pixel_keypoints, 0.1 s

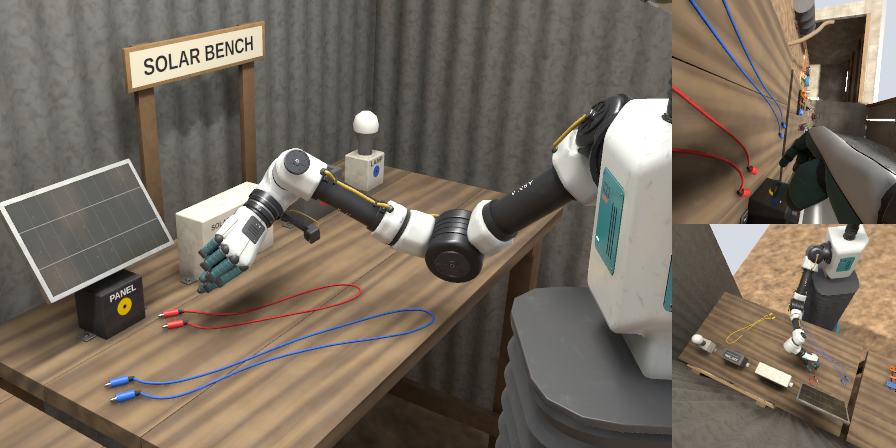R -219 97 1273, -76 61 21, 8 41 -91, 10, tips 15 29 124, 15 64 125, 6 44 74, -10 40 66, -22 39 59. Base. Camera 1539, 2 -91 -40

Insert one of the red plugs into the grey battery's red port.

R417525506365581508364596504t500500500i500502500m500500500r500500500l500500500 B500500500
